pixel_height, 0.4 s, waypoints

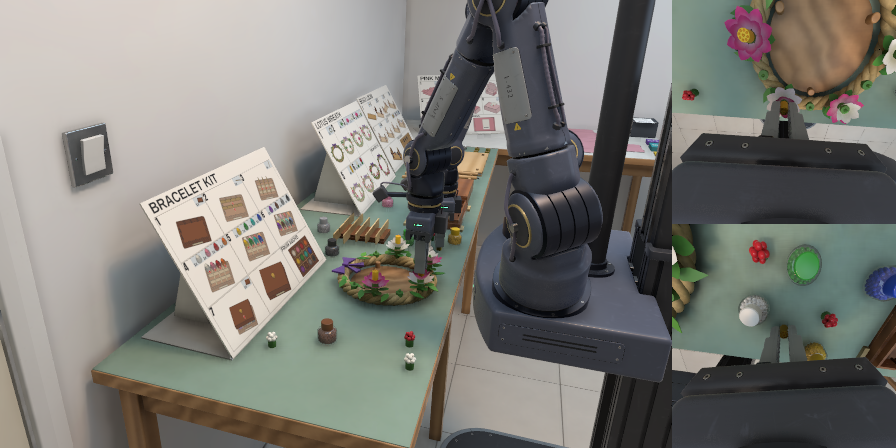R 252 523 1222, 0 100 0, 7 0 100, 11. L 168 470 974, 0 100 0, 33 0 94, 11. Base. Camera 549, 0 36 93, 100 1 0

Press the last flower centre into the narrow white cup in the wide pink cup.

R438240025500500500489 L420264078500500500515 B500500500
